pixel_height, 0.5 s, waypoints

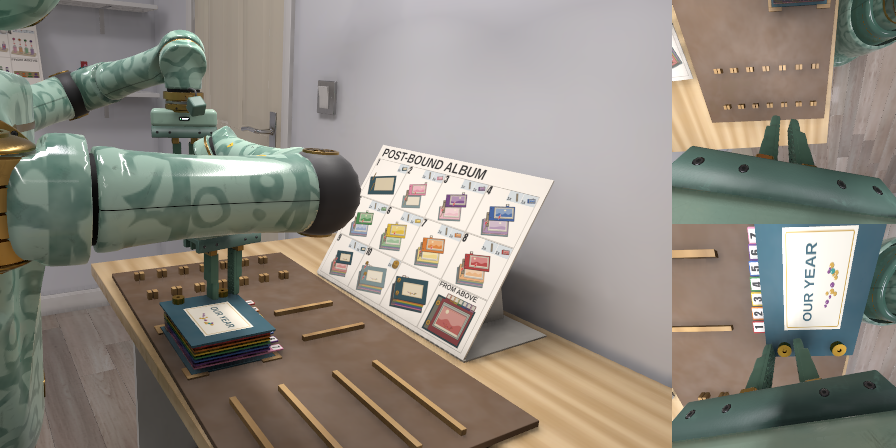R -162 334 844, 0 100 1, -73 0 -68, 27. L -264 192 1022, 1 100 0, -97 1 -26, 13. Camera 401, 1 25 97, 100 -5 0

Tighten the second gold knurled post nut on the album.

R229275098 L185176209
